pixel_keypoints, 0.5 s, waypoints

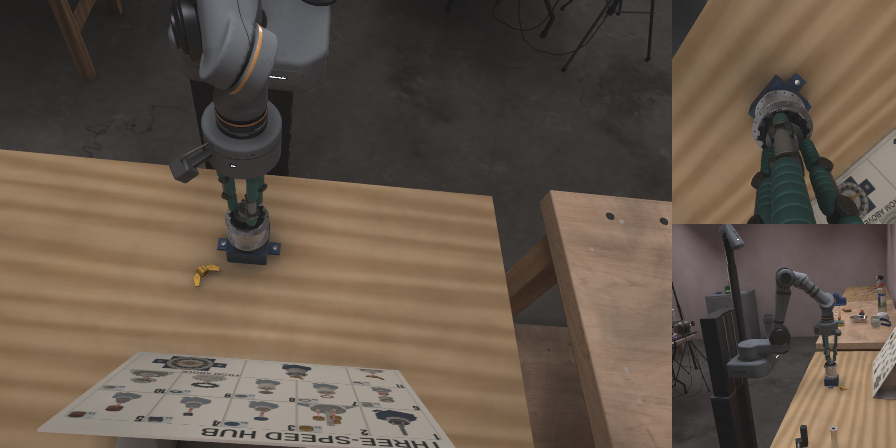R -142 -29 769, -12 51 85, 98 20 2, 32. Base. Camera 795, 12 -51 -85

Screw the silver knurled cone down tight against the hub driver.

R408402500398468500424475500
